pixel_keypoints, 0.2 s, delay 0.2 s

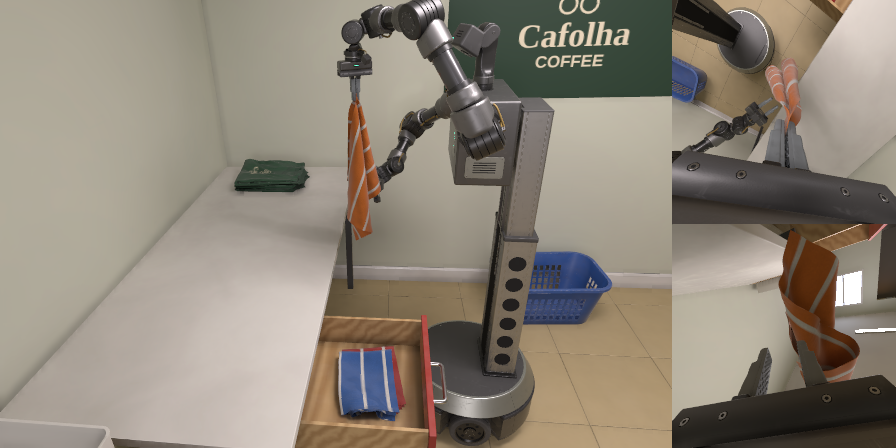R 93 -130 1877, -50 40 -77, 87 19 -46, 35. L 67 -437 1598, 5 89 46, -98 14 -17, 2. Base. Camera 1723, -4 -89 -46

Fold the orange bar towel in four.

R528440487512455482525458485 L517255500516310500520309499 B500500500
